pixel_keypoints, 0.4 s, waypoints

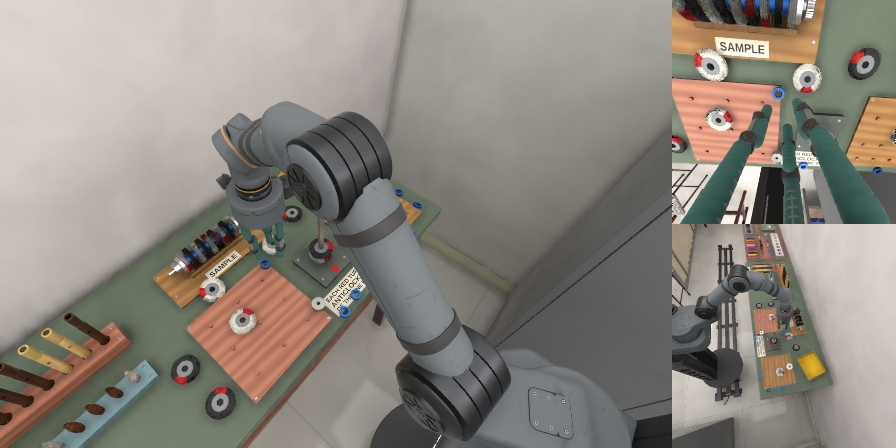R -149 54 769, -2 59 80, -11 -80 59, 38. Base. Camera 726, 2 -60 -80

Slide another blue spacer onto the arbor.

R420506557429567551427536549 B500500500
